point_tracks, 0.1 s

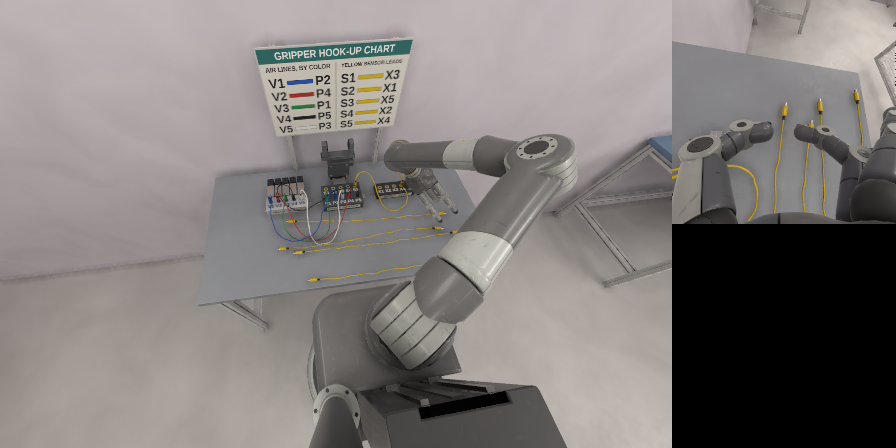R 397 -125 976, 68 36 63, 16 77 -61, 24, tips 0 -25 158, 30 124 157, 0 23 160, -30 124 157. Base. Camera 1762, 0 -52 -86
0: (419.9, 177.6, 0.900)
1: (431.5, 188.2, 0.989)
2: (436.0, 195.9, 0.962)
3: (0.000, -0.025, 0.158)
4: (0.030, 0.124, 0.157)
5: (0.000, 0.023, 0.160)
6: (-0.030, 0.124, 0.157)
base: (0.000, 0.000, 0.000)

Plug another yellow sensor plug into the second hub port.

0: (424.8, 183.1, 0.925)
1: (436.4, 193.6, 1.012)
2: (440.4, 201.3, 0.984)
3: (0.000, -0.025, 0.157)
6: (-0.030, 0.124, 0.158)
